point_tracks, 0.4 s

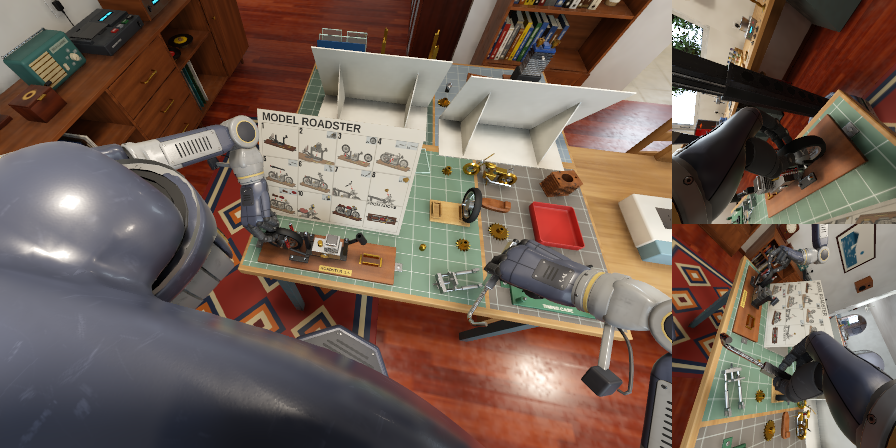R 306 94 496, 12 15 98, -84 -52 18, 3, tips 15 34 124, 16 59 125, 7 45 63, -10 43 56, -22 41 51. L -160 14 667, 40 51 76, 20 -86 47, 13, tips 15 -33 124, 23 -61 125, 6 -61 125, -10 -43 56, -22 -42 51. Base. Head 29 62. Camera 705, 0 -48 -88
0: (538.0, 276.0, 0.379)
1: (503.2, 276.2, 0.494)
2: (491.6, 269.5, 0.498)
3: (0.015, 0.034, 0.124)
4: (0.016, 0.059, 0.125)
5: (0.007, 0.045, 0.063)
6: (-0.010, 0.043, 0.056)
7: (-0.022, 0.041, 0.051)
10: (239.9, 201.3, 0.576)
11: (274.0, 223.0, 0.675)
12: (269.9, 234.2, 0.660)
13: (0.015, -0.033, 0.124)
14: (0.023, -0.061, 0.125)
15: (0.006, -0.061, 0.125)
16: (-0.010, -0.043, 0.056)
17: (-0.022, -0.042, 0.051)
base: (0.000, 0.000, 0.000)
head: (0.505, 1.076)

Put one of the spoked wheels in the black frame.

0: (538.1, 275.9, 0.378)
1: (502.5, 275.8, 0.494)
2: (492.4, 269.9, 0.498)
3: (0.018, 0.053, 0.117)
4: (0.019, 0.040, 0.117)
6: (-0.011, 0.042, 0.056)
7: (-0.021, 0.041, 0.051)
10: (240.0, 201.3, 0.576)
11: (274.8, 221.1, 0.678)
12: (269.4, 236.1, 0.657)
13: (0.015, -0.026, 0.124)
14: (0.023, -0.068, 0.126)
15: (0.006, -0.068, 0.125)
16: (-0.010, -0.043, 0.057)
